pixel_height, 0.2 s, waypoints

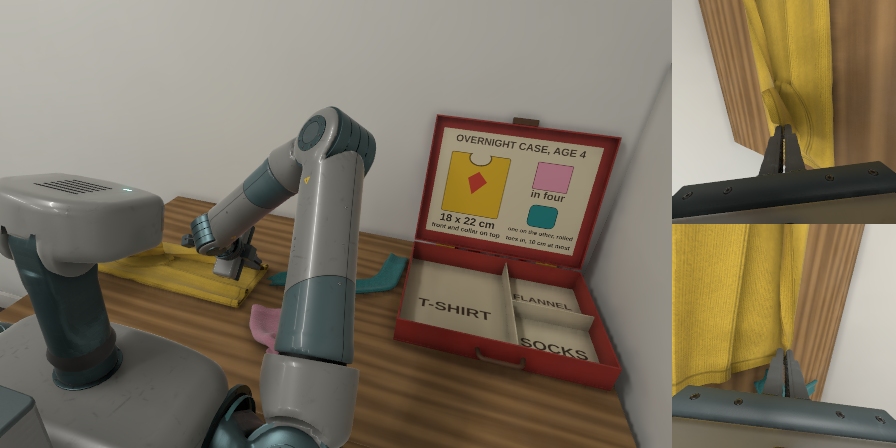R -167 618 902, 20 71 67, 20 -70 68, 4. L -489 591 921, 19 74 64, -21 67 -71, 4. Base. Camera 651, 3 48 88, 100 -6 0

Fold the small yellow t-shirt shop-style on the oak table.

R255263030500500500496 L130246048499500500501 B499500500
